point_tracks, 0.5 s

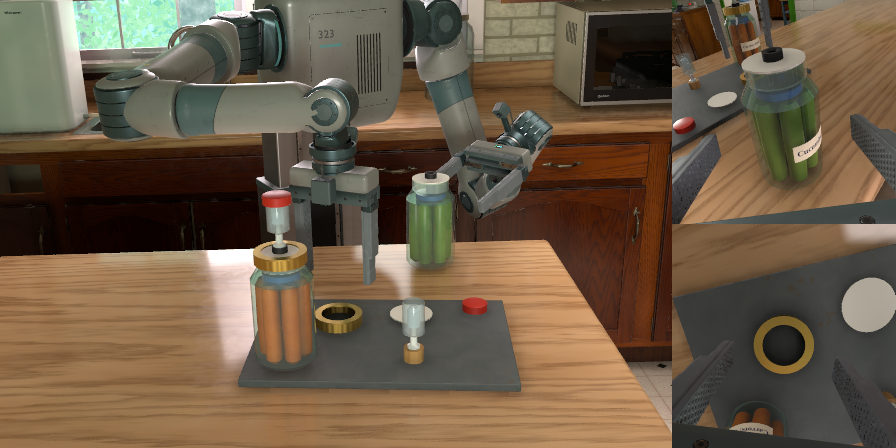R 3 71 1287, 4 94 35, 89 13 -43, 97. L 225 -52 1572, -68 54 -50, -68 -22 69, 128. Base. Camera 1514, -4 -94 -34
0: (333.7, 195.7, 1.245)
1: (303.9, 263.3, 1.312)
2: (370.9, 274.5, 1.262)
10: (490.5, 164.2, 1.632)
11: (423.8, 188.4, 1.623)
12: (485.0, 203.8, 1.520)
base: (0.000, 0.000, 0.000)

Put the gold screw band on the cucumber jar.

0: (332.5, 199.7, 1.243)
1: (301.8, 268.3, 1.307)
2: (370.0, 278.7, 1.259)
10: (490.6, 164.1, 1.632)
11: (423.9, 188.3, 1.624)
12: (485.1, 203.7, 1.521)
